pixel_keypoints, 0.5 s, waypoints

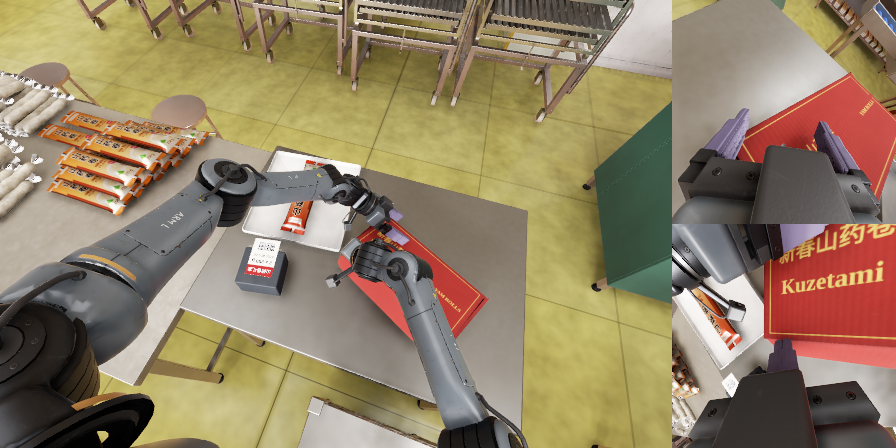R 46 88 813, -14 5 99, 69 72 6, 0. L 189 11 890, 76 49 42, 0 66 -75, 94. Base. Head 43 60. Camera 1670, 0 -51 -86

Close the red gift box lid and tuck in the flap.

R524561532511550527518561528 L534479508563532513561490503 B500500500
